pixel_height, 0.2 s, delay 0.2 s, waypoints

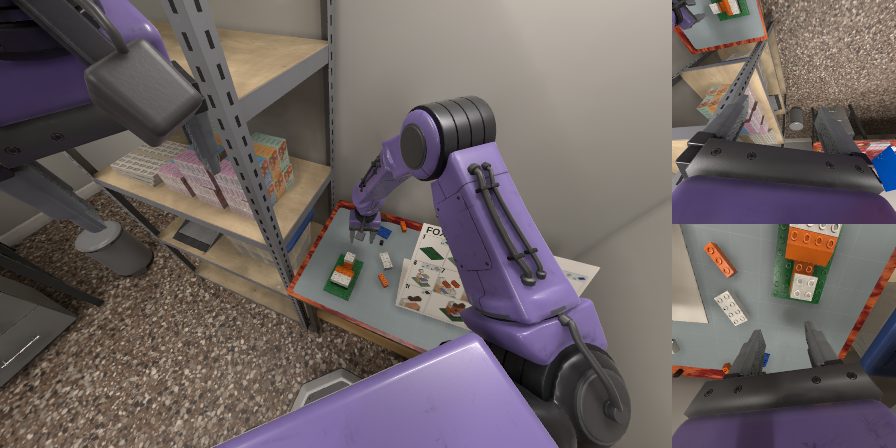R 90 642 454, 0 100 1, -100 0 7, 57. L -168 136 159, -22 96 20, -69 -1 -73, 94. Base. Camera 756, 0 78 63, 100 0 0

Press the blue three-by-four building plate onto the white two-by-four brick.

R378222104500421500499 L153180621499500500500 B500500500
